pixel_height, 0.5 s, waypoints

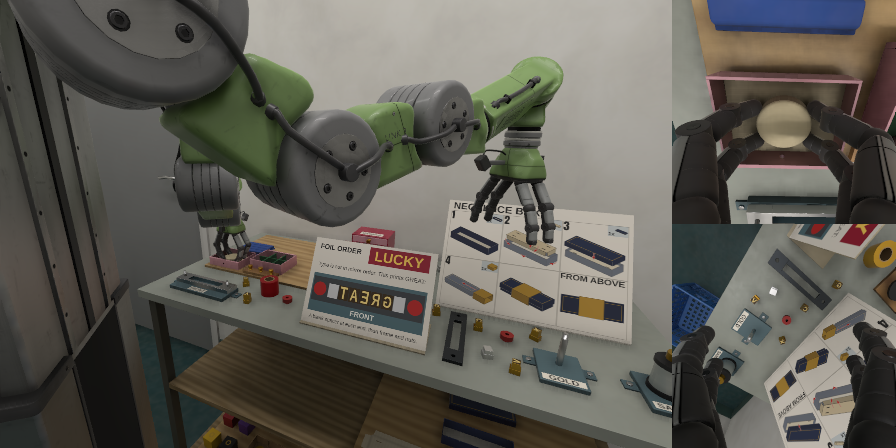R 339 176 603, 0 100 0, -28 0 96, 126, tips 18 -74 147, 18 74 147, -18 74 147, -18 -74 147. L -352 426 1035, 0 100 0, 92 0 -40, 41, tips 19 29 146, 18 -29 146, -18 -28 146, -18 28 146. Base. Camera 456, 0 28 96, 100 -1 0

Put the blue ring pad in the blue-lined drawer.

R507224279500500500500 L234242076499515500515t500507500i500492500m500491501r500509501 B500500500
